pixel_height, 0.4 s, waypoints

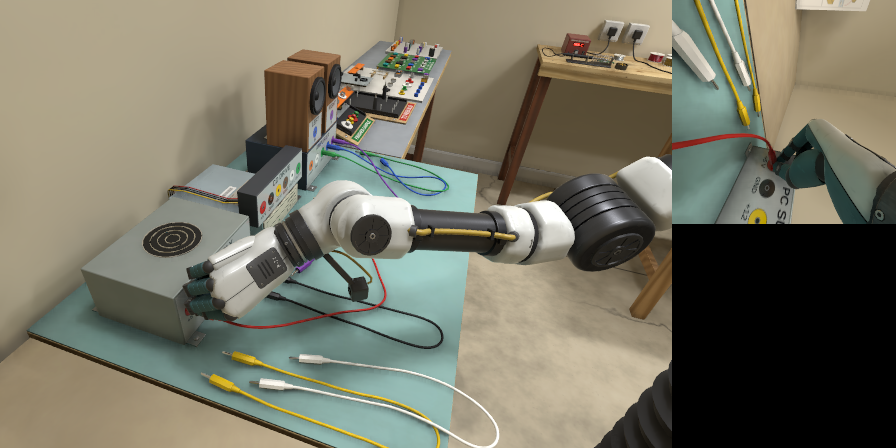R -153 400 366, -79 56 24, -34 -7 -94, 0, tips 18 40 124, 17 51 125, 6 43 69, -10 40 61, -21 39 56. Base. Camera 464, 4 59 81, 100 -6 0

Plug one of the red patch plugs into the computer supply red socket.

R196303056500500500500t498508498i501495498m500500502r500500503l500500502 B500500500
